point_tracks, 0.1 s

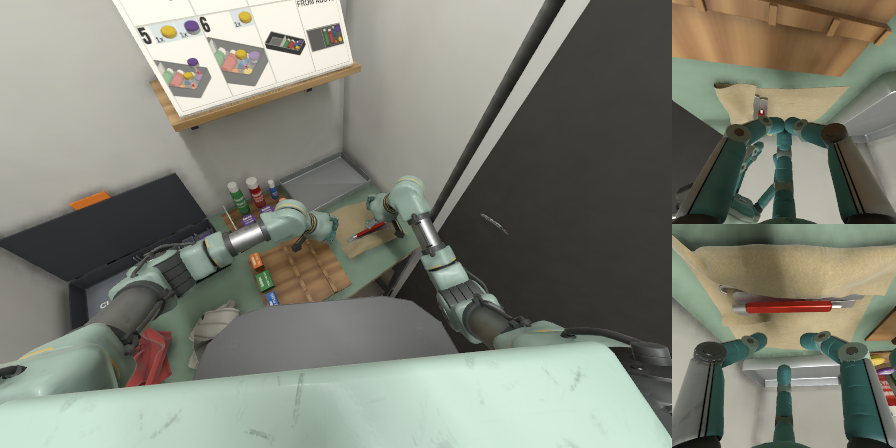R 130 -30 811, -20 18 96, -97 -14 -18, 43, tips 0 -30 146, 26 15 146, -25 15 146. L -13 21 781, 42 14 90, -88 -19 44, 1, tips 0 10 145, 7 -4 145, -7 -4 145. Base. Head -5 55. Camera 1532, 0 -57 -82
0: (386.8, 205.5, 0.695)
1: (380.9, 215.6, 0.817)
2: (363.7, 213.0, 0.805)
3: (0.000, -0.030, 0.146)
4: (0.026, 0.015, 0.146)
5: (-0.025, 0.015, 0.146)
10: (313.1, 224.3, 0.674)
11: (328.5, 228.6, 0.786)
12: (334.0, 229.8, 0.776)
13: (0.000, 0.010, 0.145)
14: (0.007, -0.004, 0.145)
15: (-0.007, -0.004, 0.145)
base: (0.000, 0.000, 0.000)
head: (-0.087, 0.959)

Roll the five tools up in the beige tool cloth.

0: (381.3, 200.7, 0.708)
1: (374.9, 211.1, 0.829)
2: (360.7, 208.9, 0.819)
3: (0.000, -0.023, 0.144)
4: (0.018, 0.010, 0.143)
5: (-0.017, 0.010, 0.143)
10: (315.9, 228.4, 0.665)
11: (334.9, 233.2, 0.771)
12: (339.7, 234.9, 0.760)
13: (0.000, 0.002, 0.141)
14: (-0.003, 0.002, 0.139)
15: (0.004, 0.002, 0.139)
